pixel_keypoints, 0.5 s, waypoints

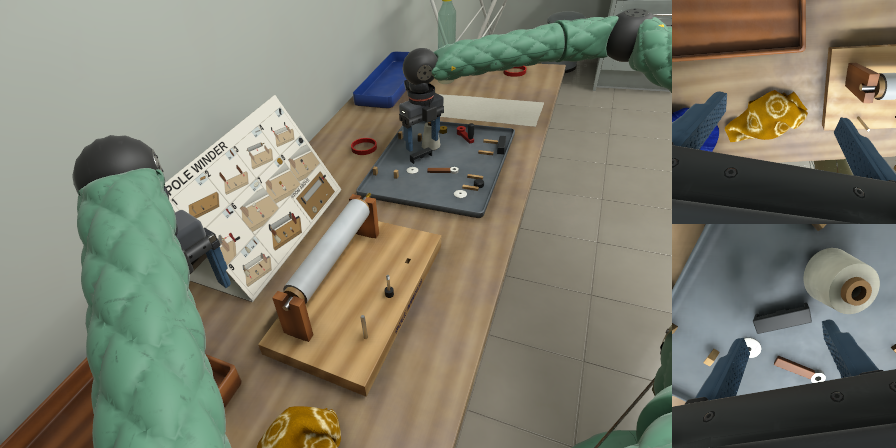R 237 -228 1281, 13 76 63, 88 -39 29, 75. L -202 109 630, 14 76 63, 68 -53 50, 110. Base. Camera 732, -13 -76 -63

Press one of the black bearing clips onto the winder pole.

R584337524570404522599386522 L317520500389576500308665500 B500500500
